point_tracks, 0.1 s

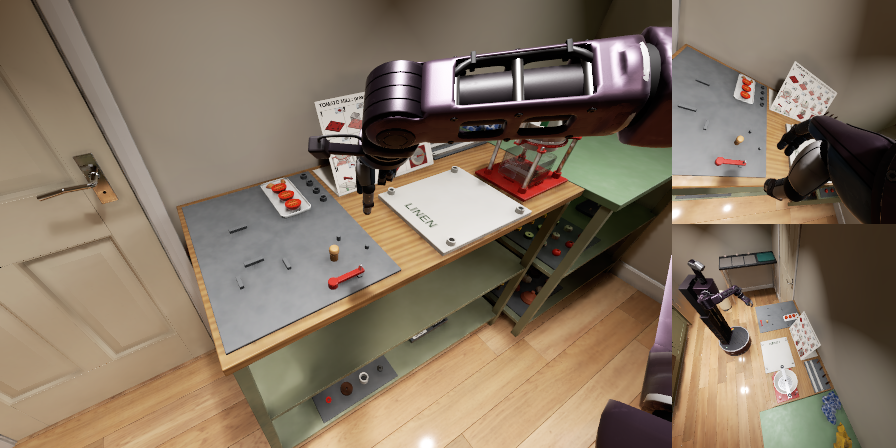R 47 -42 478, 0 75 66, 1 -66 75, 39, tips 12 14 104, 20 65 105, 5 65 105, -8 33 55, -18 33 50. Base. Head -14 41. Camera 594, 0 -75 -66
0: (370.9, 121.8, 0.400)
1: (366.3, 207.7, 0.456)
2: (364.0, 185.5, 0.501)
3: (0.012, 0.014, 0.104)
4: (0.020, 0.065, 0.105)
5: (0.005, 0.065, 0.105)
6: (-0.008, 0.033, 0.055)
7: (-0.018, 0.033, 0.050)
base: (0.000, 0.000, 0.000)
head: (-0.244, 0.715)

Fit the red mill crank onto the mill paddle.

0: (363.1, 144.1, 0.430)
1: (361.1, 222.2, 0.486)
2: (356.7, 200.1, 0.531)
3: (0.013, 0.014, 0.104)
5: (0.005, 0.066, 0.105)
6: (-0.008, 0.034, 0.055)
7: (-0.018, 0.033, 0.049)
